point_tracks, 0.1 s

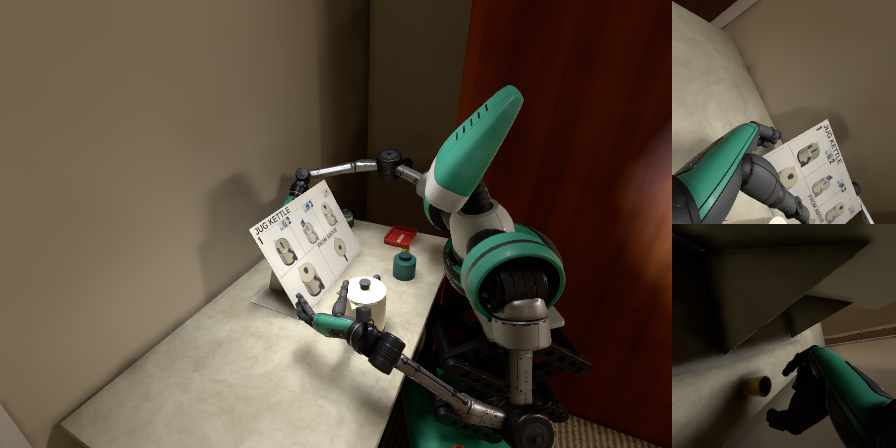R -184 35 1297, -42 82 38, 10 46 -88, 35, tips 15 12 124, 15 81 126, 6 44 74, -10 40 66, -21 40 59. L -32 164 835, -15 -57 81, 95 -31 -4, 96, tips 15 12 123, 21 -106 124, 4 -106 125, -13 -107 122, -28 -104 102. Base. Camera 705, -2 -89 -46
0: (298.2, 205.5, 1.251)
1: (286.1, 228.9, 1.321)
2: (285.7, 236.0, 1.273)
3: (0.015, 0.012, 0.124)
4: (0.015, 0.081, 0.126)
5: (0.006, 0.044, 0.074)
6: (-0.010, 0.040, 0.066)
7: (-0.021, 0.040, 0.059)
10: (328.4, 331.7, 0.738)
11: (344.7, 283.6, 0.833)
12: (299.1, 297.9, 0.837)
13: (0.015, 0.012, 0.123)
14: (0.021, -0.106, 0.124)
15: (0.004, -0.106, 0.125)
16: (-0.013, -0.107, 0.122)
17: (-0.028, -0.104, 0.102)
base: (0.000, 0.000, 0.000)

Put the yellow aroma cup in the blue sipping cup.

0: (300.0, 209.3, 1.254)
1: (287.9, 232.9, 1.322)
2: (287.6, 239.2, 1.279)
3: (0.015, 0.017, 0.124)
4: (0.015, 0.076, 0.126)
5: (0.006, 0.044, 0.073)
7: (-0.022, 0.040, 0.059)
